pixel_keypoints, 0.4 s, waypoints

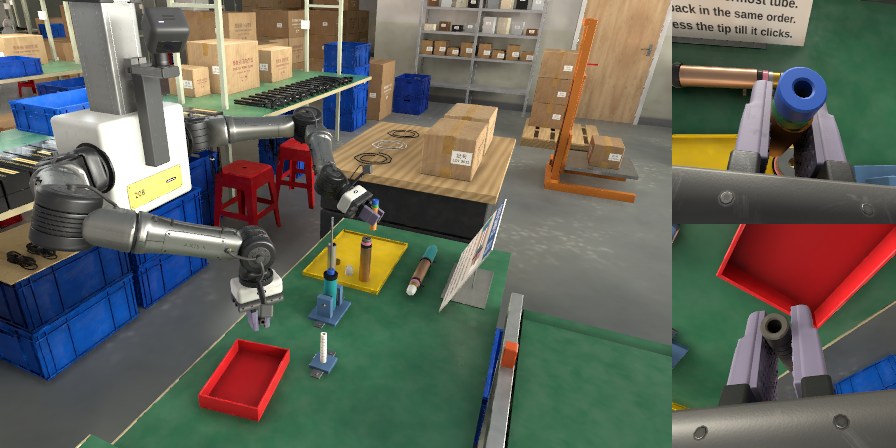R -165 204 986, -3 90 44, -87 19 -45, 13. L 112 -20 1310, 77 60 -22, -51 36 -78, 18. Base. Camera 1496, 3 -90 -44

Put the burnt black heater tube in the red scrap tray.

R412646492419700507406705512 L506451500536491503540486497 B500500500
